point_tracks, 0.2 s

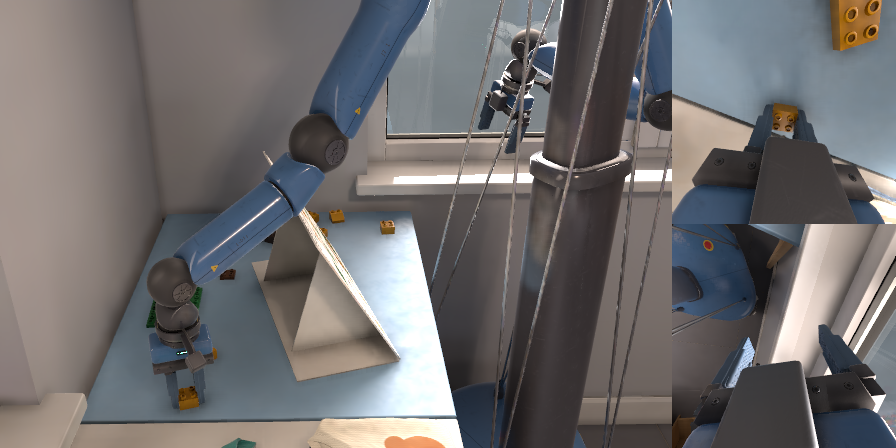R 375 -204 1678, -16 78 61, -45 -61 65, 94. L -248 286 1207, 1 88 47, 96 -15 25, 31. Base. Camera 1570, -1 -88 -47
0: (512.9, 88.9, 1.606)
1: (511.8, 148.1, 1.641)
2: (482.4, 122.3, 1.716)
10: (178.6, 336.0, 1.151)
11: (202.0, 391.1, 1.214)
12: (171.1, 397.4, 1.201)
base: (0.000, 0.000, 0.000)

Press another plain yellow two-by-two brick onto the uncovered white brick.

10: (178.7, 336.2, 1.151)
11: (199.0, 391.9, 1.213)
12: (174.1, 397.0, 1.202)
